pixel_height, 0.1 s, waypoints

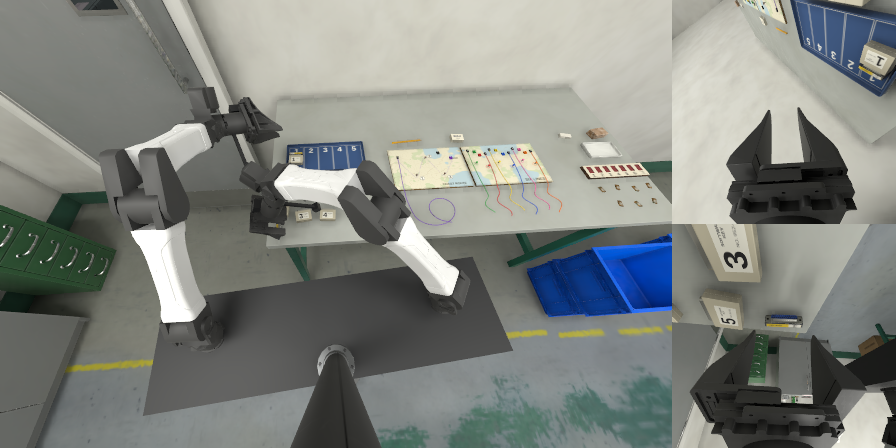R -191 660 320, -44 89 -10, 13 -4 -99, 75. L -183 498 568, 80 28 53, -45 86 24, 36. Camera 706, 0 89 45, 100 0 0

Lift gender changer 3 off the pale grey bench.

R276227042503496497500 L275130214500502496500
